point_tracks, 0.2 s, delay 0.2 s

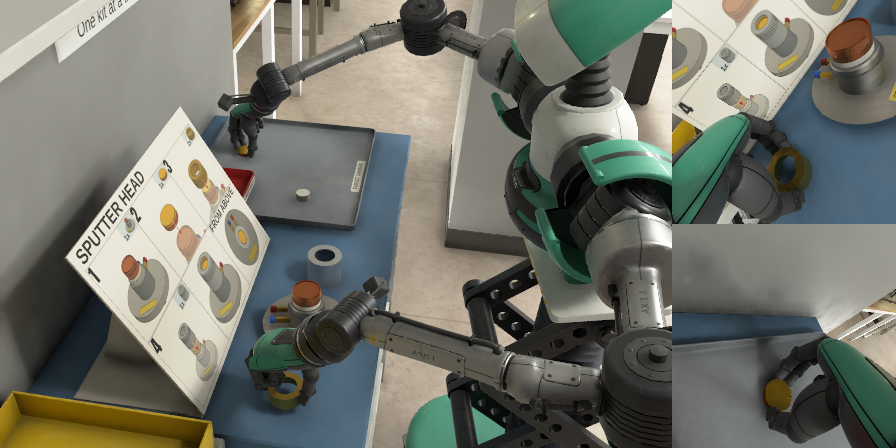R -204 -173 1563, -4 81 59, -57 -50 65, 32, tips 15 24 124, 24 71 125, 6 71 124, -10 40 63, -21 39 57. L -71 232 981, -3 82 58, 84 34 -43, 44, tips 15 -18 124, 24 -76 125, 7 -76 125, -10 -43 56, -22 -42 51. Base. Camera 1643, 3 -81 -58
0: (242.4, 97.9, 1.493)
1: (250.2, 151.5, 1.546)
2: (239.0, 141.7, 1.580)
3: (0.015, 0.024, 0.124)
4: (0.024, 0.071, 0.125)
5: (0.006, 0.071, 0.124)
6: (-0.010, 0.040, 0.063)
7: (-0.021, 0.039, 0.057)
10: (284.3, 324.8, 0.911)
11: (303.4, 396.7, 0.967)
12: (267.0, 377.1, 0.994)
13: (0.015, -0.018, 0.124)
14: (0.024, -0.076, 0.125)
15: (0.007, -0.076, 0.125)
16: (-0.010, -0.043, 0.056)
17: (-0.022, -0.042, 0.051)
base: (0.000, 0.000, 0.000)

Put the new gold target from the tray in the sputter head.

0: (243.0, 80.8, 1.460)
1: (249.6, 134.6, 1.519)
2: (240.9, 127.9, 1.542)
3: (0.016, 0.037, 0.122)
4: (0.023, 0.063, 0.123)
5: (0.006, 0.064, 0.122)
6: (-0.010, 0.040, 0.058)
7: (-0.020, 0.039, 0.053)
10: (284.3, 324.6, 0.912)
11: (299.0, 394.2, 0.970)
12: (271.2, 379.2, 0.991)
13: (0.018, -0.046, 0.117)
14: (0.022, -0.061, 0.122)
15: (0.007, -0.064, 0.122)
17: (-0.021, -0.041, 0.051)
